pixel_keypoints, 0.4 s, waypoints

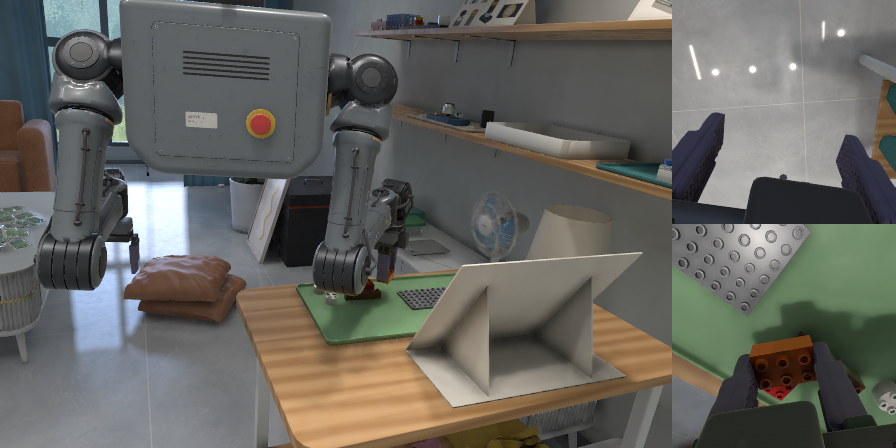R 129 124 1320, -8 95 31, -39 26 -88, 47. L -544 104 1240, -8 95 31, 99 4 12, 94. Base. Camera 591, 8 -95 -31

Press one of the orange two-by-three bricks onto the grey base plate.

R578520499570577497575591502 L274493500 B500500500
